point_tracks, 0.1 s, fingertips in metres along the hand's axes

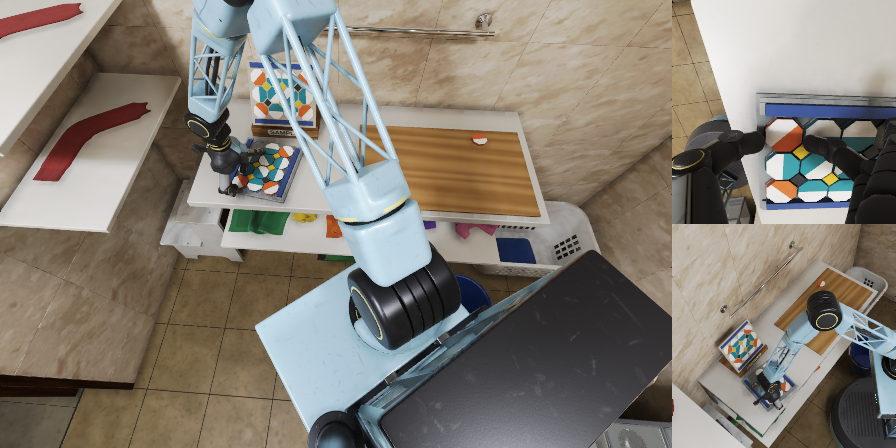R -315 -143 1020, 1 43 90, 25 -87 42, 46, tips 0 -36 158, 30 124 157, 0 34 160, -30 122 159. Camera 854, 0 -48 -88
0: (226.7, 156.0, 0.912)
1: (234.5, 187.4, 1.006)
2: (242.2, 170.9, 1.034)
3 thumb: (0.000, -0.036, 0.158)
4 index: (0.030, 0.124, 0.157)
5 middle: (0.000, 0.034, 0.160)
6 ring: (-0.030, 0.122, 0.159)

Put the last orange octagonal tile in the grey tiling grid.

0: (226.4, 153.0, 0.902)
1: (234.3, 185.3, 0.996)
2: (242.3, 168.2, 1.025)
3 thumb: (0.000, -0.038, 0.159)
5 middle: (0.000, 0.035, 0.161)
6 ring: (-0.030, 0.125, 0.157)
